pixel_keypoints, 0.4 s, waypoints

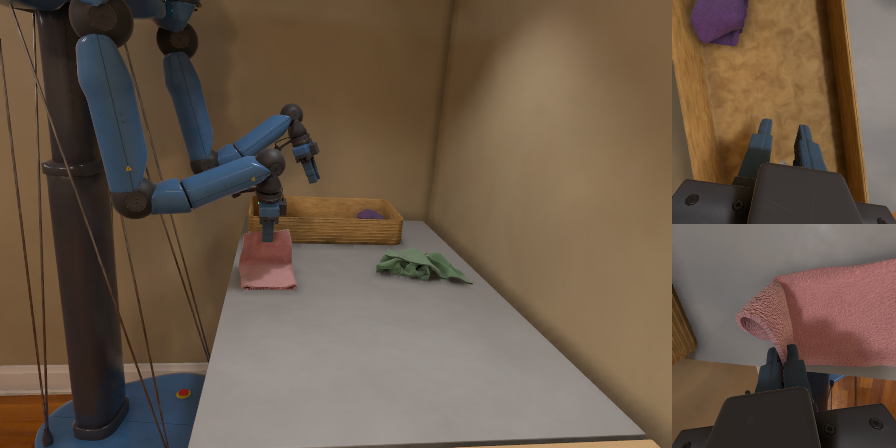R -188 33 1270, -12 82 56, 15 57 -80, 7. L -76 -158 1594, 31 90 31, -20 38 -90, 26. Base. Camera 1306, 6 -96 -28

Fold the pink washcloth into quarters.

R434494434432534453432542460 L466381501 B500500500
